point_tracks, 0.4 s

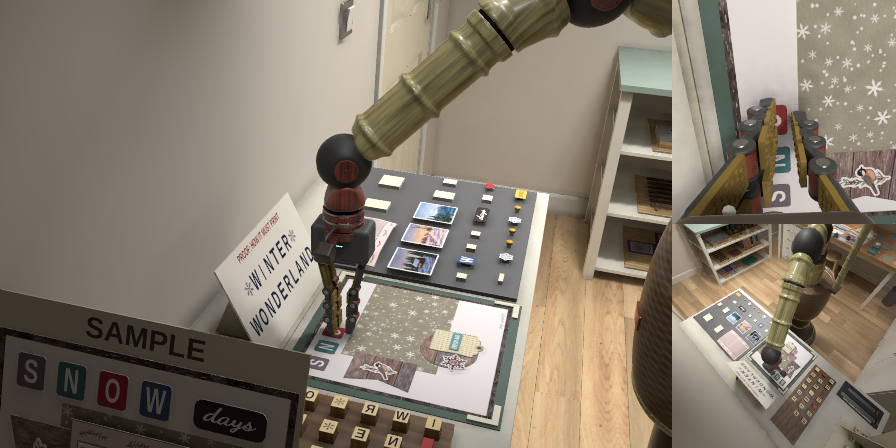R 11 156 1237, 0 89 45, 95 14 -27, 13. Base. Camera 729, 4 -89 -45
0: (342.2, 254.5, 1.183)
1: (331.9, 317.4, 1.241)
2: (351.3, 320.8, 1.232)
base: (0.000, 0.000, 0.000)

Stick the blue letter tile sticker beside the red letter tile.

0: (372.6, 215.1, 1.202)
1: (351.7, 277.3, 1.264)
2: (389.5, 283.6, 1.247)
